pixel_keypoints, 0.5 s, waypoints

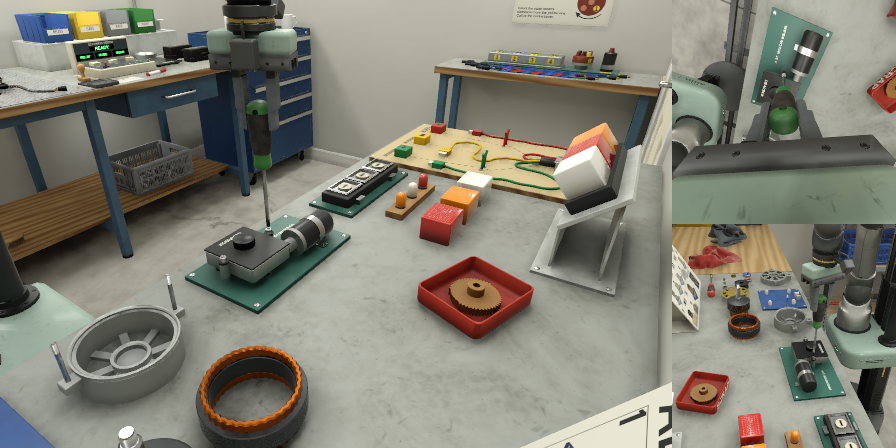R -111 -150 647, 0 88 48, 99 7 -14, 31. Base. Camera 415, 0 -88 -48

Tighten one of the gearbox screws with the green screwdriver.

R415211498412349470431340527 B500500500
